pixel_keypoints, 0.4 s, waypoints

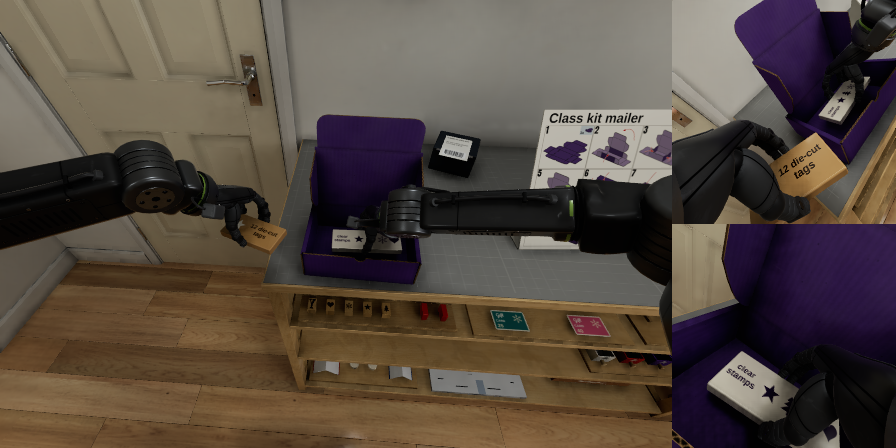R 62 32 635, -23 67 70, 2 -72 70, 50, tips 12 8 104, 20 71 105, 6 71 105, -9 36 47, -18 35 43. L -152 10 535, 16 73 66, -42 66 -63, 51, tips 13 -8 105, 19 -72 105, 5 -72 105, -9 -36 47, -18 -35 43. Base. Head 6 46. Camera 531, 0 -69 -72

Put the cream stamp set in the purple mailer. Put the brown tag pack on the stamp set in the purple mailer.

R545478539527548544527520526t501516498i499493499m500491498r500499500l501499501 L390424500407522509426492492t501485498i500507499m500509498r500501500l500500500 B500500500
